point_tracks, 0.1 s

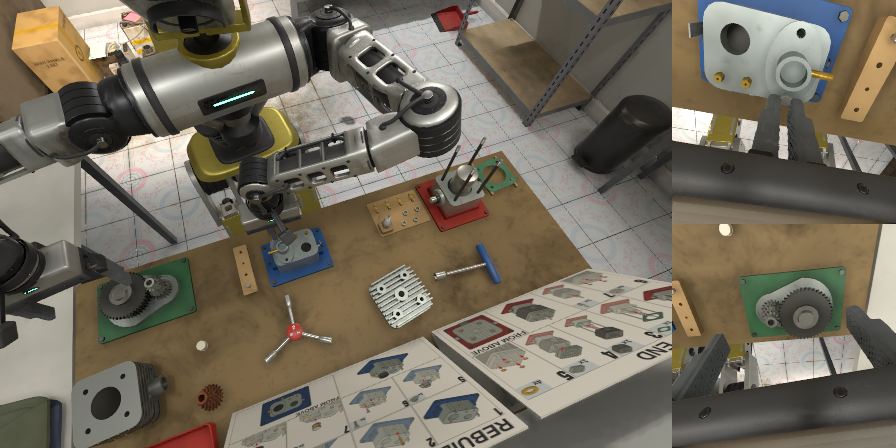R -406 115 517, 1 45 89, -88 42 -21, 110. L -131 20 720, 1 45 89, -94 29 -14, 9. Base. Camera 736, -1 -45 -89
0: (19.5, 270.3, 0.410)
1: (126.0, 275.9, 0.530)
2: (42.1, 313.1, 0.504)
10: (266.7, 205.2, 0.613)
11: (270.9, 233.8, 0.718)
12: (283.3, 230.0, 0.722)
base: (0.000, 0.000, 0.000)

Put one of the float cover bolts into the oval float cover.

0: (19.3, 270.3, 0.410)
1: (125.9, 275.9, 0.530)
2: (42.0, 313.1, 0.503)
10: (268.9, 205.0, 0.614)
11: (273.4, 230.9, 0.722)
12: (284.6, 232.5, 0.720)
